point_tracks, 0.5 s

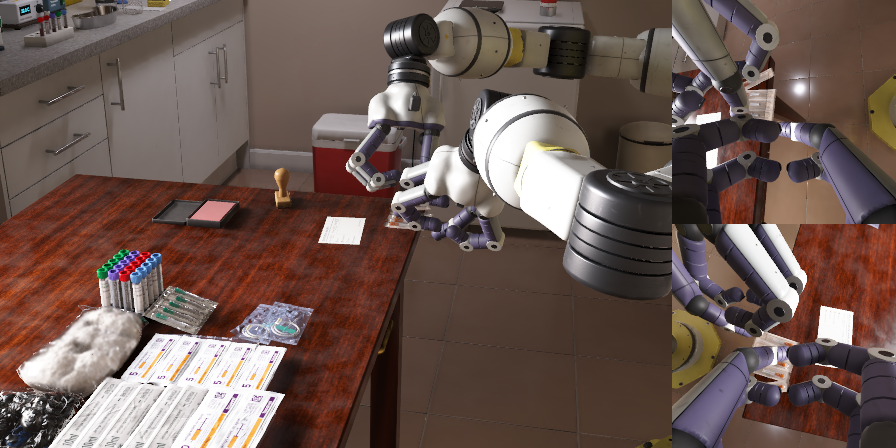R 124 -35 1702, -8 99 -11, -99 -9 -9, 0, tips 0 0 235, 29 18 173, -29 18 173, -29 -18 173. L 197 13 1666, -20 53 82, 93 37 -2, 0, tips 0 0 235, 29 -18 173, -29 -17 173, -29 18 173. Camera 660, 0 -92 -39
0: (403.1, 144.3, 1.715)
1: (404.0, 205.4, 1.703)
2: (393.8, 204.5, 1.701)
3: (0.000, 0.000, 0.235)
4: (0.029, 0.018, 0.173)
5: (-0.029, 0.018, 0.173)
6: (-0.029, -0.018, 0.173)
10: (458.4, 194.6, 1.567)
11: (443.4, 231.8, 1.666)
12: (433.6, 227.9, 1.666)
13: (0.000, 0.000, 0.235)
14: (0.029, -0.018, 0.173)
15: (-0.029, -0.017, 0.173)
16: (-0.029, 0.018, 0.173)

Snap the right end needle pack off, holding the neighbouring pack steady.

0: (403.7, 151.1, 1.719)
1: (404.7, 212.1, 1.707)
2: (394.5, 211.2, 1.705)
3: (0.000, -0.001, 0.235)
5: (-0.029, 0.018, 0.174)
6: (-0.029, -0.018, 0.174)
10: (448.6, 200.3, 1.577)
11: (434.2, 236.9, 1.675)
12: (424.5, 233.0, 1.676)
